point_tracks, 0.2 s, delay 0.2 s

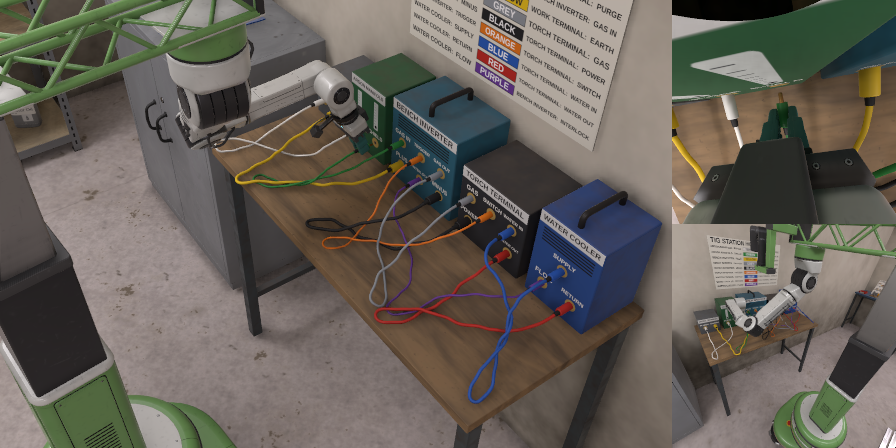R 66 -205 1973, 31 54 78, 56 56 -61, 14. Base. Camera 2085, -2 -73 -68
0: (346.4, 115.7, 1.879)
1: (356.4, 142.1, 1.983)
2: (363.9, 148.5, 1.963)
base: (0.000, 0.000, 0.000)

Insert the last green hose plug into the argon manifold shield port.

0: (347.5, 114.9, 1.880)
1: (359.1, 142.6, 1.980)
2: (363.5, 146.3, 1.968)
